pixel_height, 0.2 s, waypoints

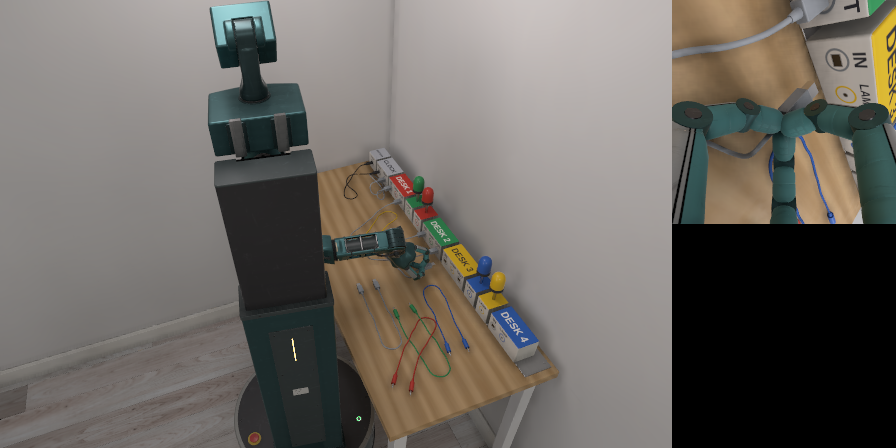R 241 1249 1162, 67 73 13, 62 -46 -63, 0, tips 0 -10 137, 5 3 135, -9 5 138. Base. Camera 1287, -3 67 74, 100 4 0

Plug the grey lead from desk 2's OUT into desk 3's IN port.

R427265038503502500506t500516486i483490484m521488479 B500500500
